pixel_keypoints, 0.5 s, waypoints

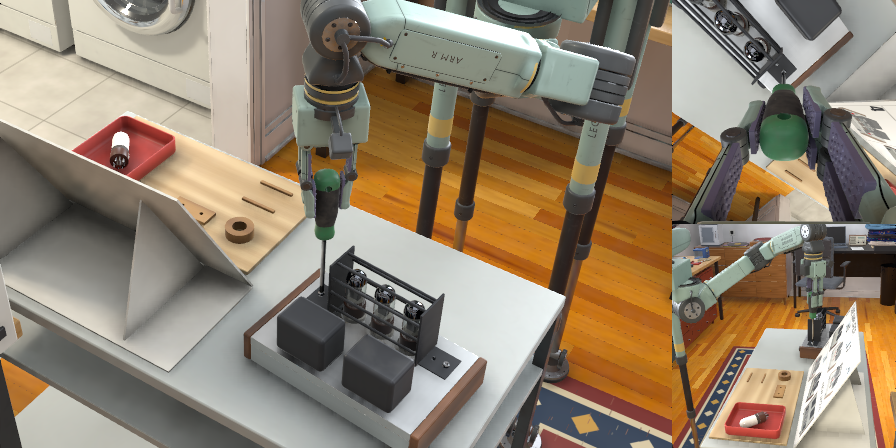R -12 -36 1286, -4 76 64, -99 7 -15, 31. Base. Camera 1037, 4 -76 -65

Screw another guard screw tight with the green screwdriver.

R490337502496469489479443515 B500500500
